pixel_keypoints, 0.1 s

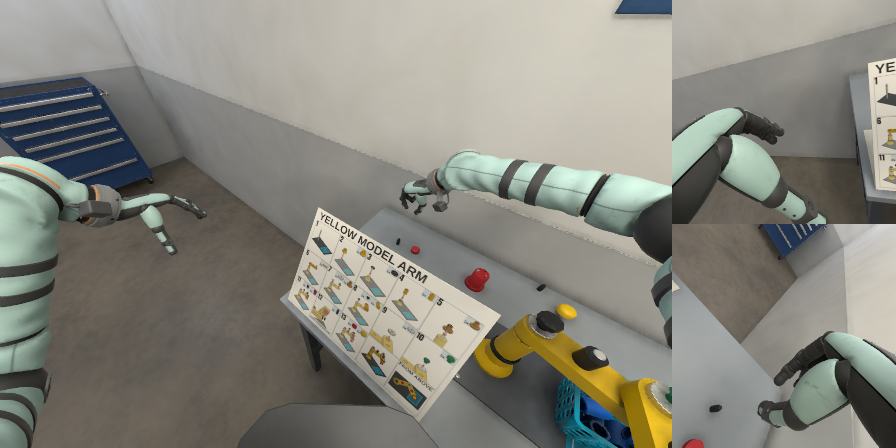R 218 -47 654, 12 62 77, -70 -50 51, 12, tips 13 19 104, 14 52 104, 5 36 61. L -297 13 448, 42 68 60, -11 70 -71, 81, tips 13 10 103, 18 -89 104, 3 -90 105. Base. Head 2 40. Camera 631, 0 -72 -70

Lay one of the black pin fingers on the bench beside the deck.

R574440582573486575567480568t500503500i499503501m500501501 L294438500336537500365483500i500500500 B500500500
